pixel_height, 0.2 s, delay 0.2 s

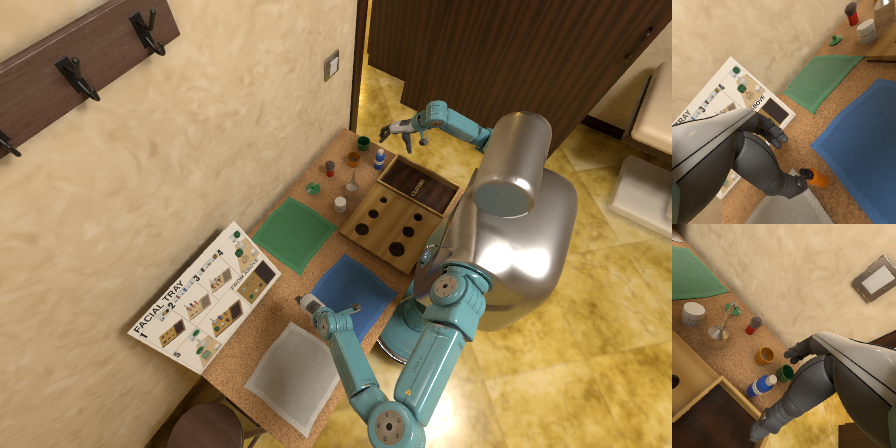R 242 1019 875, 0 100 0, -88 0 48, 96, tips 15 -12 123, 21 106 124, 4 106 125. L -55 1081 254, 0 100 0, 73 0 -69, 58, tips 15 -11 125, 21 -84 126, 4 -84 125. Base. Camera 1223, 1 89 46, 100 -1 0

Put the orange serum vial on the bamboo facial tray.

L313313138500500500502t500502500i500501500m500501500
